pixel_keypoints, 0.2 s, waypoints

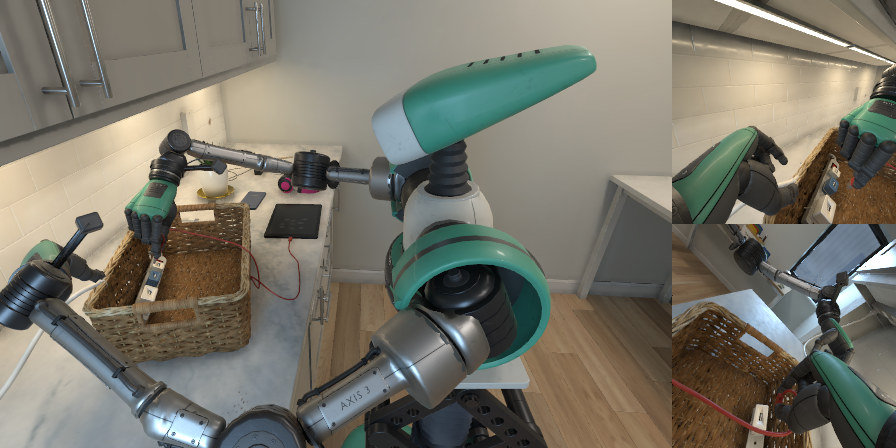R -357 52 755, -16 94 31, -1 32 -95, 2, tips 10 33 124, 17 56 126, 6 45 63, -10 43 56, -22 42 51. L -431 77 652, 6 29 96, 85 48 -20, 17, tips 15 -25 124, 15 -69 125, 7 -44 74, -10 -40 66, -21 -39 59. Base. Camera 1494, 1 -88 -47

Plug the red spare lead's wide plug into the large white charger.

R331458495327537500324542508t508530487i505470484m500500500r500500500l501500500 L187547501259576497243558503t500500500i500500500m500500499r500500500l500500500 B500500500
